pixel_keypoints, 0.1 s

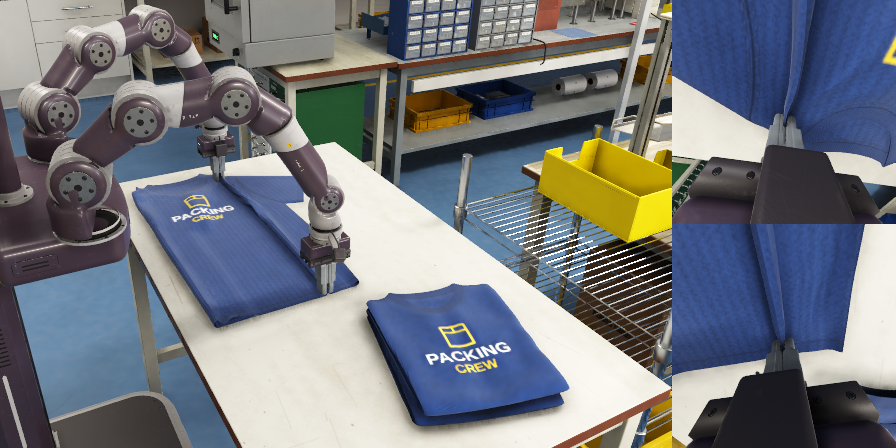R -24 134 1427, -2 87 50, 88 -23 42, 5. L -336 -138 1892, -2 87 50, -88 23 -43, 5. Base. Camera 1637, 2 -87 -49

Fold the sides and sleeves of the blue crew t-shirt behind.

R488522501481595500493589502 L379371500379429501385427499
